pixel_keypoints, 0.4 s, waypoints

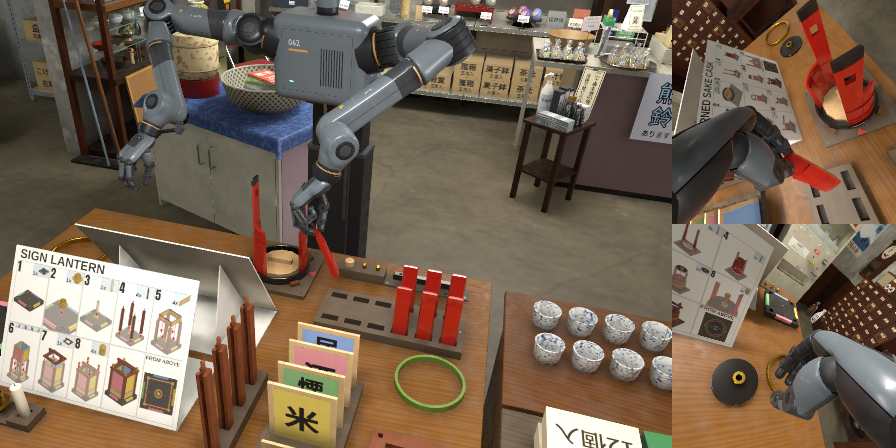R -545 -114 1569, -4 86 51, -65 37 -66, 17, tips 17 30 123, 25 64 125, 6 63 125, -13 40 67. L -47 7 1332, 24 86 44, 97 -21 -13, 2, tips 16 -38 123, 24 -56 124, 6 -56 124, -13 -42 56. Base. Camera 938, 4 -86 -51

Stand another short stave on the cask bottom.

R298378500311434502298442498t500500500i500501500m500500500r500500500 L454429516465497518459495522t504472486i499516493m500513493r500500500 B500500500
